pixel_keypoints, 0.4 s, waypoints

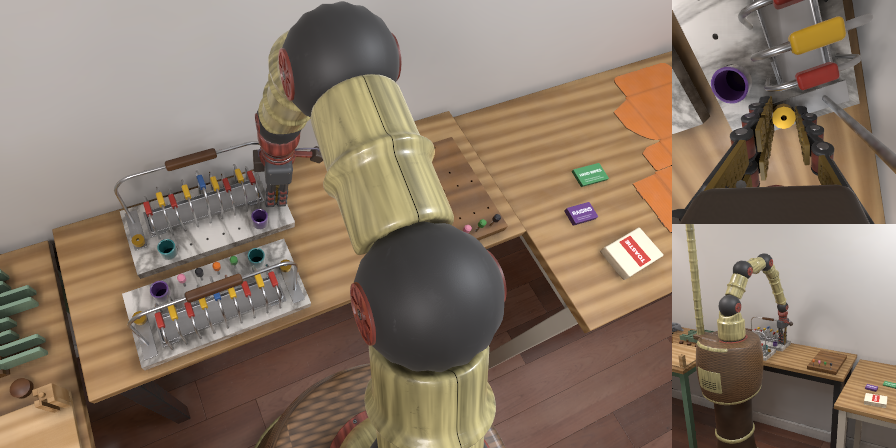R -136 -68 1115, -14 40 90, -13 -91 39, 24. Base. Camera 1005, 10 -45 -89

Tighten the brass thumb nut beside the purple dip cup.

R440413499439471496440436503 B500500500
